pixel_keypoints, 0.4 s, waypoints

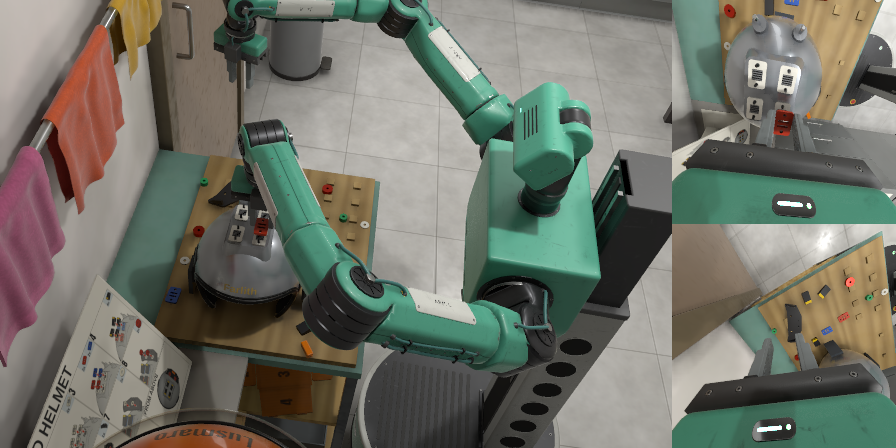R -218 -333 1639, -9 66 75, 91 37 -21, 33. L -143 -8 1388, -9 65 76, 99 14 -1, 25. Base. Camera 1350, 10 -65 -75

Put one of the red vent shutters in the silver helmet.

R404217500 L425435506435500506415495506 B500500500
